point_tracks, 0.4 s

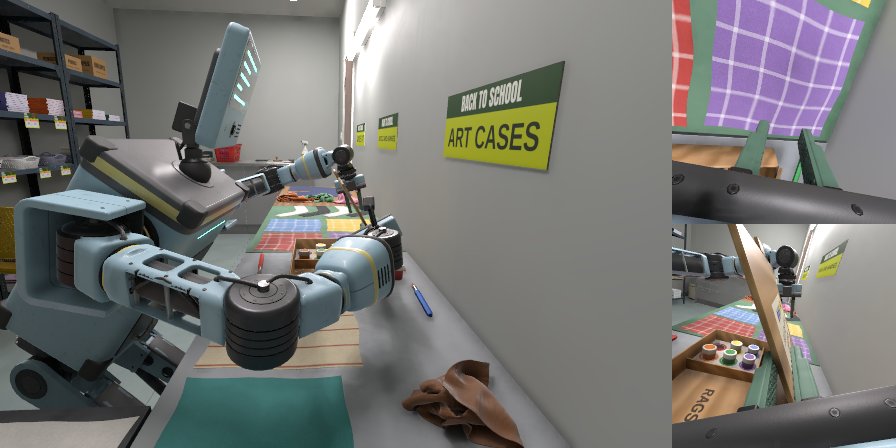R 83 3 893, -6 -24 97, 88 -47 -6, 16. L 76 -60 1340, 24 94 24, 97 -25 1, 34. Base. Camera 398, 2 -97 -23
0: (375.7, 237.1, 0.776)
1: (361.1, 227.5, 0.894)
2: (373.7, 220.9, 0.892)
10: (347.6, 177.0, 1.311)
11: (361.4, 205.7, 1.341)
12: (347.9, 209.1, 1.340)
base: (0.000, 0.000, 0.000)

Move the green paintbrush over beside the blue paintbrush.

0: (365.0, 244.1, 0.778)
1: (351.3, 236.2, 0.896)
2: (362.0, 226.9, 0.894)
